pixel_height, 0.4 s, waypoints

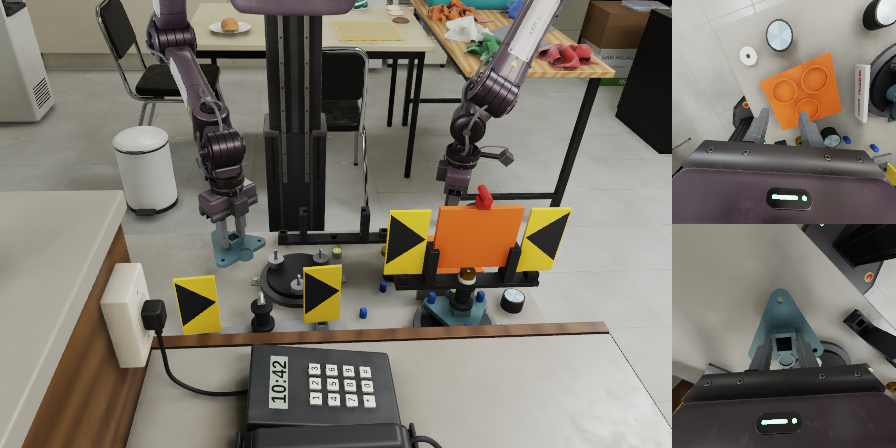R -198 682 895, 0 100 0, 69 0 72, 32. L 273 654 972, 0 100 0, -28 0 -96, 42. Base. Camera 764, 2 58 81, 100 -3 0

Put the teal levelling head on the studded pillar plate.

R245234098500434500468 L451210110 B500500500
